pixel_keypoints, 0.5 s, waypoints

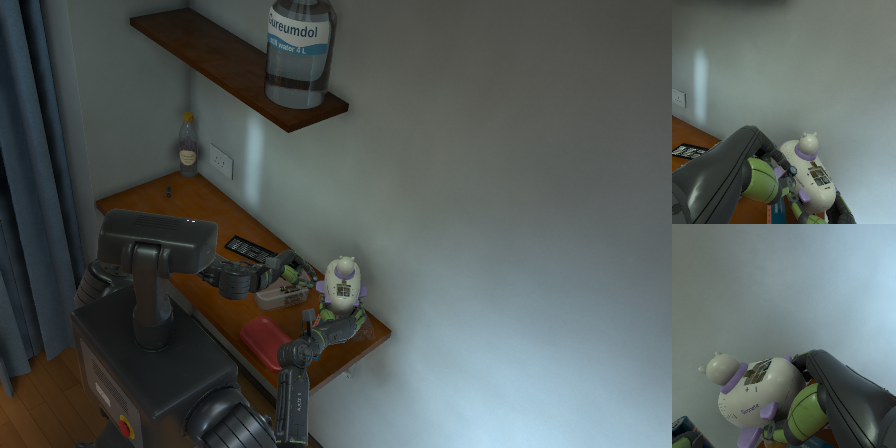R 13 201 1573, 1 -52 86, 99 12 7, 73, tips 14 3 125, 20 92 126, 4 90 126, -12 85 121, -28 104 102. L -61 133 1501, 74 47 48, -8 78 -63, 3, tips 14 -33 125, 16 -57 126, 6 -44 68, -10 -41 60, -21 -40 54. Base. Camera 1271, 14 -77 -62

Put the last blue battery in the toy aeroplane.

R504662500489612500519617499t505554487i500463495m501480497r500500500l500501499 L460539492498575494498568492t501493498i501508498m500500500r500500500l500500500
